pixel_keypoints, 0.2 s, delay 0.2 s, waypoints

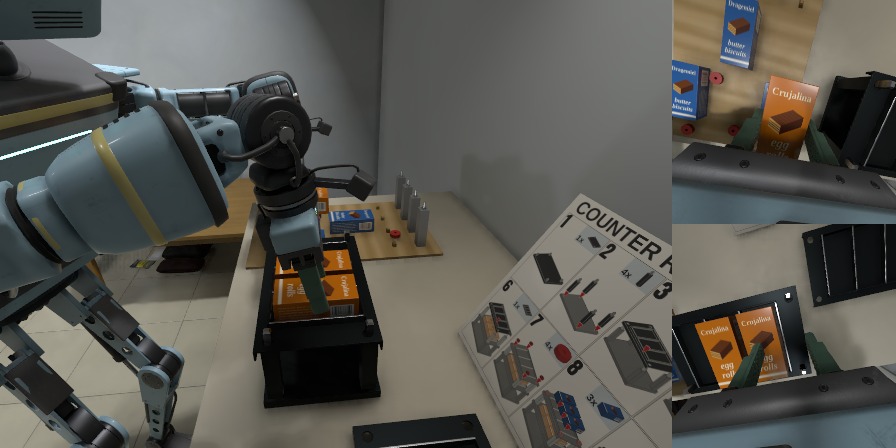R -24 80 463, 22 85 49, 10 48 -87, 58. L -73 -59 790, 22 84 49, 10 48 -87, 55. Base. Camera 1307, -2 -88 -48

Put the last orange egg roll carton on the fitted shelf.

R454486458480579466483641461 L454372357472471365471449369 B500500500
